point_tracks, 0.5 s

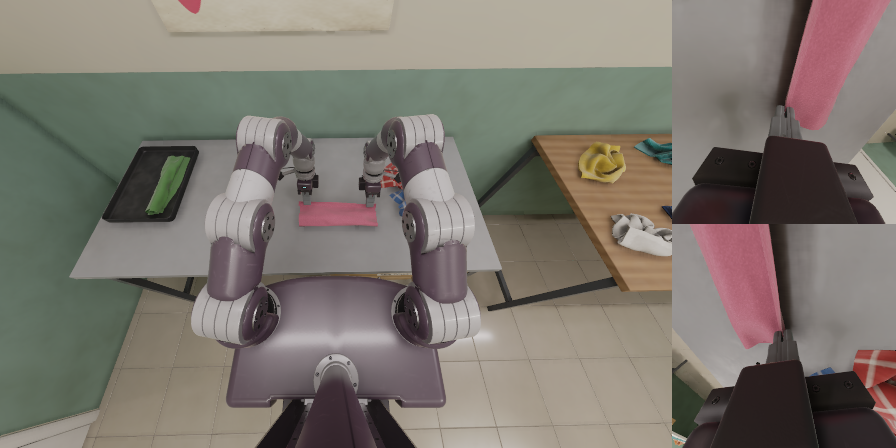R 129 -80 861, 3 65 76, 0 -76 65, 2. L -111 -89 865, -3 65 76, 1 76 -65, 2. Base. Head 0 62. Camera 1565, 0 -47 -88
0: (371.6, 177.1, 0.769)
1: (368.9, 204.2, 0.854)
2: (368.4, 200.2, 0.868)
10: (304.1, 174.6, 0.774)
11: (306.1, 201.8, 0.858)
12: (306.5, 197.9, 0.873)
base: (0.000, 0.000, 0.000)
head: (0.001, 1.083)

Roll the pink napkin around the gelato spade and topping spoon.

0: (371.0, 178.4, 0.785)
1: (368.4, 205.0, 0.868)
2: (367.9, 201.5, 0.882)
10: (304.9, 176.5, 0.790)
11: (306.6, 203.1, 0.874)
12: (307.0, 199.6, 0.887)
